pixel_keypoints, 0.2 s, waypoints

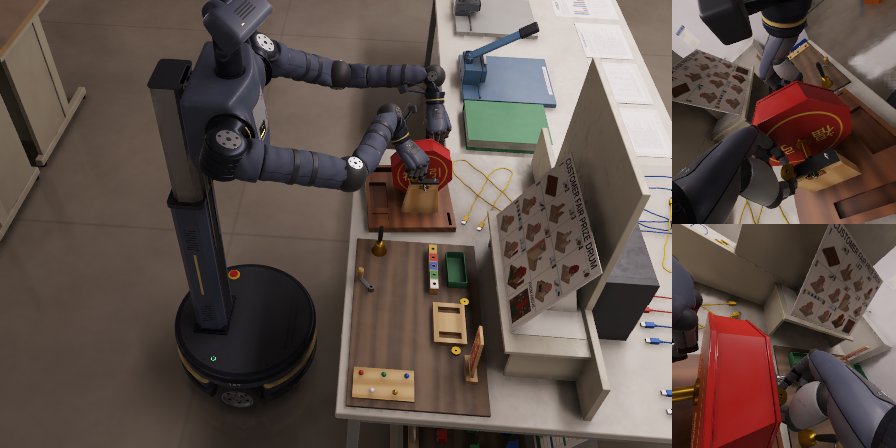R 245 -145 2017, -1 69 72, 78 46 -42, 9, tips 15 29 125, 15 62 126, 7 45 63, -10 42 56, -22 42 51. L 306 -255 2121, -2 69 72, -14 -72 68, 9, tips 16 -30 124, 15 -63 125, 7 -44 63, -10 -43 56, -22 -42 51. Base. Camera 1535, 2 -69 -73

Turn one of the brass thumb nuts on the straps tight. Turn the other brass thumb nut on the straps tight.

R580384500574427499579431501t503514496i502487496m500500500r500500500l500500500 L597338500591379498593385501t500488497i502512497m500500500r500500500l501502501 B500500500
